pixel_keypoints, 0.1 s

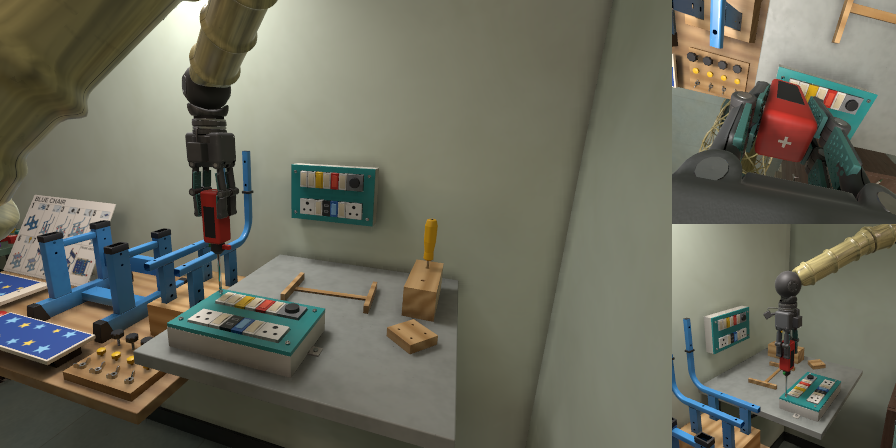R -247 -35 729, -1 97 24, 94 9 -33, 42. Base. Camera 394, 3 -97 -25

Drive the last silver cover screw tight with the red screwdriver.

R376391503369479501391481505 B500500500
